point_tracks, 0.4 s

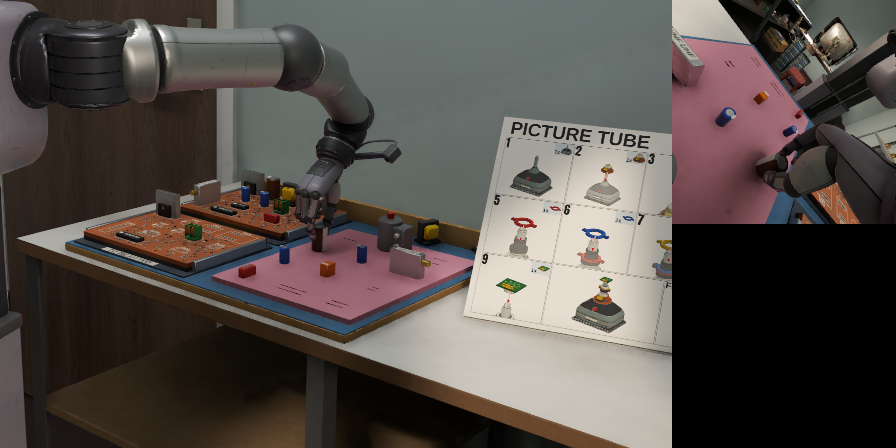R -27 11 1706, -3 96 28, -60 21 -77, 10, tips 13 24 105, 13 56 105, 5 36 60, -8 34 54. Base. Camera 550, 3 -96 -28
0: (320.5, 156.9, 1.672)
1: (324.1, 228.2, 1.718)
2: (312.7, 232.2, 1.695)
3: (0.013, 0.024, 0.105)
4: (0.013, 0.056, 0.105)
5: (0.005, 0.036, 0.060)
6: (-0.008, 0.034, 0.054)
base: (0.000, 0.000, 0.000)

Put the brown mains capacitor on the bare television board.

0: (320.6, 152.1, 1.670)
1: (322.3, 224.3, 1.712)
2: (314.7, 226.9, 1.696)
3: (0.015, 0.041, 0.099)
4: (0.015, 0.038, 0.100)
5: (0.005, 0.036, 0.056)
6: (-0.008, 0.034, 0.051)
